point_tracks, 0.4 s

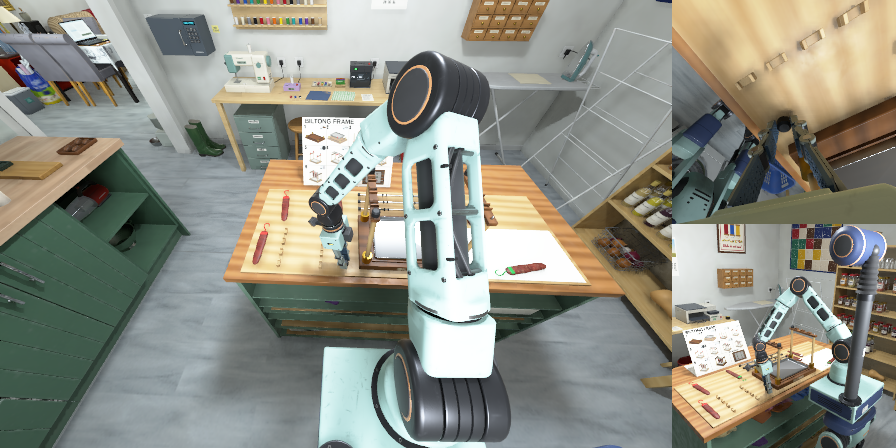R 29 127 784, 21 68 70, 29 -73 62, 22. Base. Camera 717, 0 -65 -76
0: (336.4, 237.5, 0.699)
1: (341.6, 264.3, 0.771)
2: (344.9, 254.3, 0.797)
base: (0.000, 0.000, 0.000)

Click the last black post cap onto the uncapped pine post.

0: (334.1, 230.5, 0.673)
1: (342.2, 255.5, 0.752)
2: (344.0, 250.7, 0.763)
